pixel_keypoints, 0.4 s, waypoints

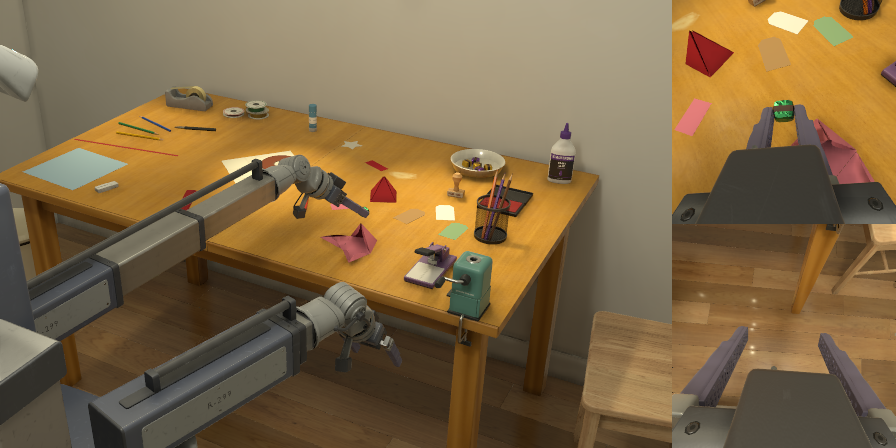R 79 254 1720, 27 48 83, 88 24 -42, 80. L 59 -34 2161, 65 38 66, 52 41 -75, 23. Camera 1820, 1 -88 -48

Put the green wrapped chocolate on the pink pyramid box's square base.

R524657500516680500562703500 L468460483506494484498485482
